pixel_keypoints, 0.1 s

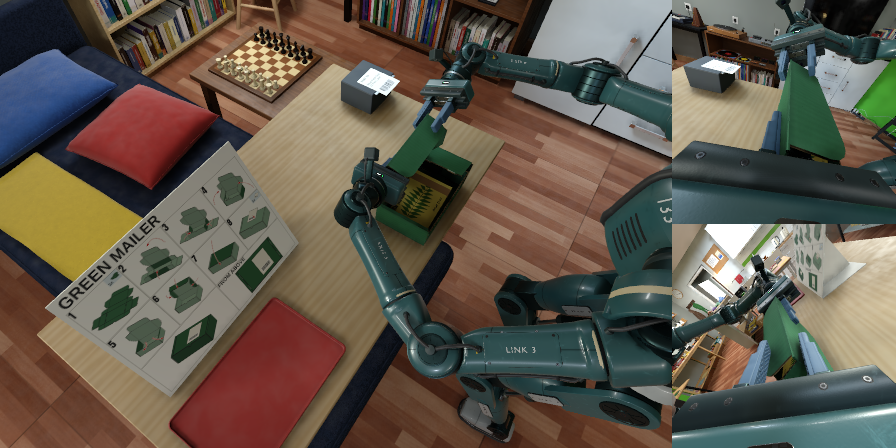R 209 -228 966, -54 81 -23, -67 -26 69, 41. L 144 -143 952, 54 -55 64, 83 47 -29, 10. Base. Camera 1704, 0 -53 -85

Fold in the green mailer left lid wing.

R614298503599357507580354502 L537442500570410499552398503
